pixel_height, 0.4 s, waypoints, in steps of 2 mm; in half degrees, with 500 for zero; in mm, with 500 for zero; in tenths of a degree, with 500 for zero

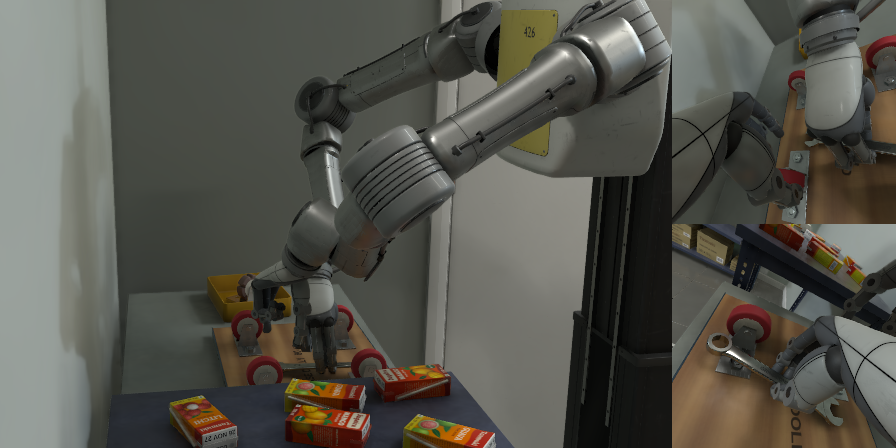R -5 602 1421, 10 99 -5, -6 -5 -100, 12, tips 16 37 134, 26 65 136, 7 65 135, -11 46 60. L -79 524 1360, 0 100 0, 68 0 -73, 45, tips 12 -9 133, 16 -94 134, 7 -47 80, -11 -44 71. Base. Camera 1445, 0 24 97, 100 -2 0

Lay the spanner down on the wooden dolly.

R326367416499500501488t499529488i497487495m499488494r500500500 L283331460t500499500i500500500m500500499r500500500 B500500500
